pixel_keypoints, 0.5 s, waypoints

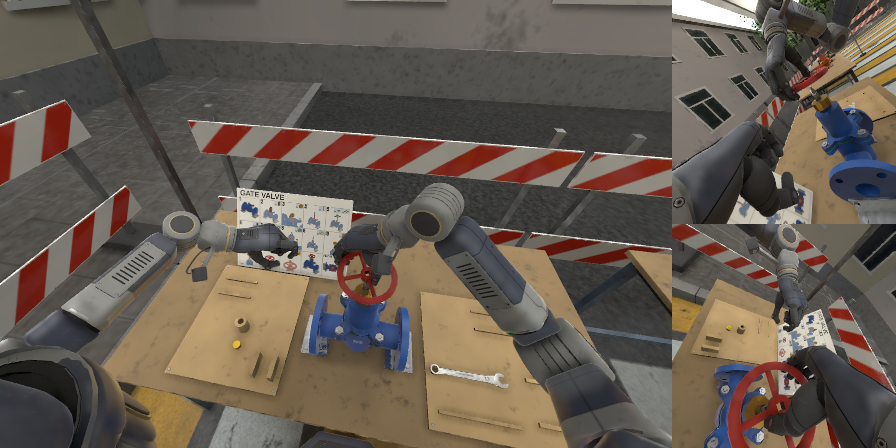R 46 101 552, 2 74 67, -81 -38 44, 62, tips 15 6 125, 20 86 125, 4 82 125, -12 81 122, -27 83 109. L -124 93 641, 44 57 69, -87 45 19, 13, tips 18 -27 107, 17 -67 107, 6 -43 74, -10 -40 66, -22 -39 59. Base. Camera 1539, 0 -71 -70

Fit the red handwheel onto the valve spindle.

R520516522534586519508568507t502529496i499480498m500499500r499498500 L418515499443559501456549499t500500500i500500500m500500500r500500500l500500500 B500500500
